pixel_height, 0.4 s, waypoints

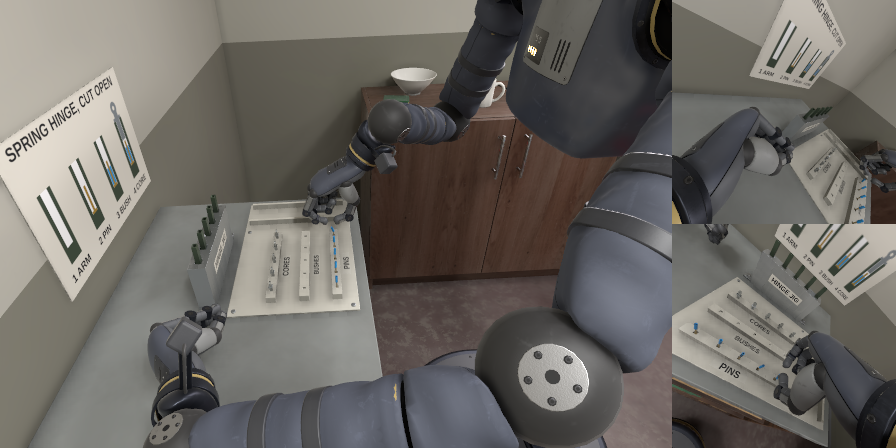R -25 460 645, -1 100 0, -100 -1 -4, 2, tips 17 35 106, 18 60 108, 7 44 74, -9 40 66, -21 39 59. L -184 432 396, 31 34 89, 94 0 -33, 0, tips 14 -39 123, 22 -48 125, 4 -49 125, -12 -51 122, -28 -53 110. Base. Camera 499, -2 58 81, 100 3 0

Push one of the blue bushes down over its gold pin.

R331230042501500499498t500504500i501492500m500500500r500500500l501500500 L213314067500499500500t501497500i501498500m500500499r500500500l500500500 B500500500
